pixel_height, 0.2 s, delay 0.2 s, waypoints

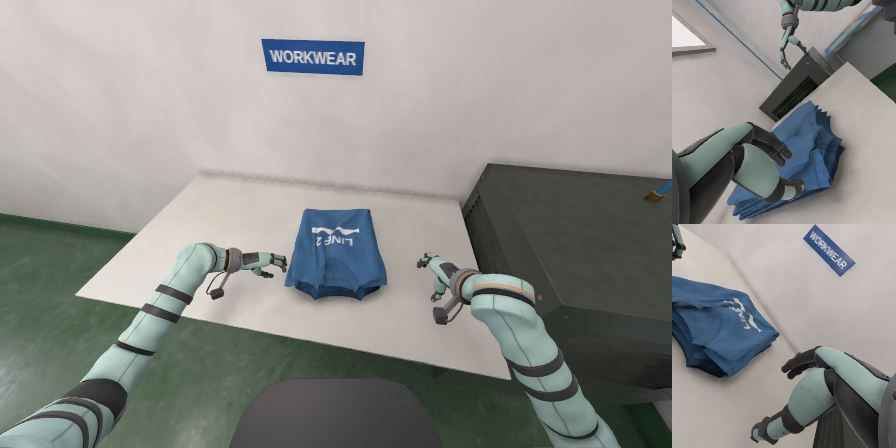R 220 484 270, -2 98 17, -14 -18 97, 70, tips 13 -2 104, 18 80 105, 4 80 105. L -173 571 346, 35 93 13, -87 37 -32, 28, tips 13 -19 104, 18 -60 105, 3 -60 105. Base. Head 0 45. Camera 688, 0 73 69, 100 0 0

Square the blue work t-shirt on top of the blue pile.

R427280204500501500499t500501500i500500500m500500500 L274272111502501493508t500504500i500496500m500496500 B500500500 E500499
